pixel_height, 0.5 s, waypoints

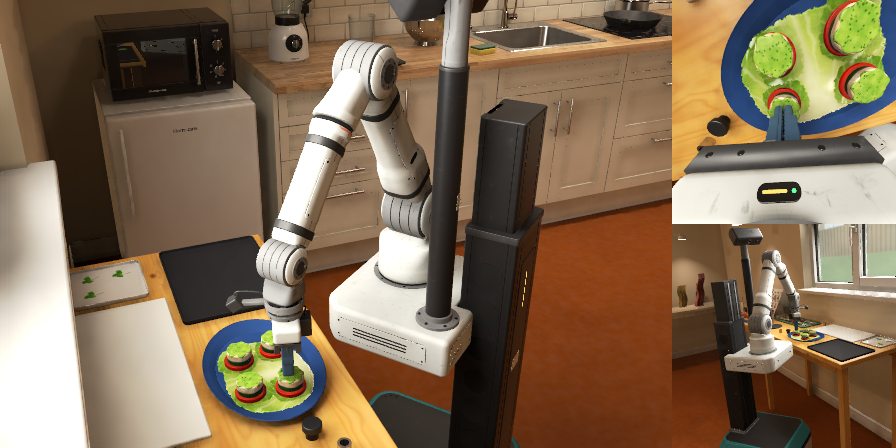R -94 813 1038, 0 100 1, -12 -1 99, 2. Base. Camera 870, 0 45 89, 100 1 0

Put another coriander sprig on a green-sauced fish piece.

R287366057499501500528 B500500500
